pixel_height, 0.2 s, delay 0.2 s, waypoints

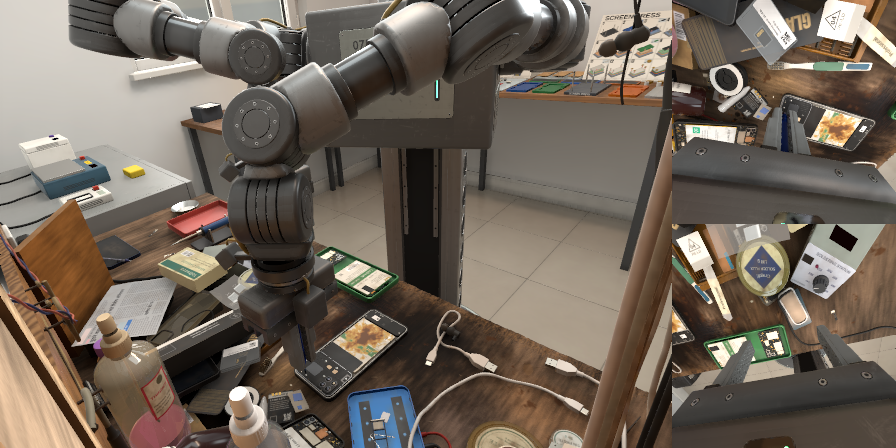R -120 333 636, 0 100 0, -69 0 73, 88. L -87 381 374, -1 100 0, 67 1 74, 8. Base. Camera 425, -5 47 88, 99 11 0

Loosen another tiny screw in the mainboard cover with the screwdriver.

R290226092500498500500 L302355042500525500492 B500500500
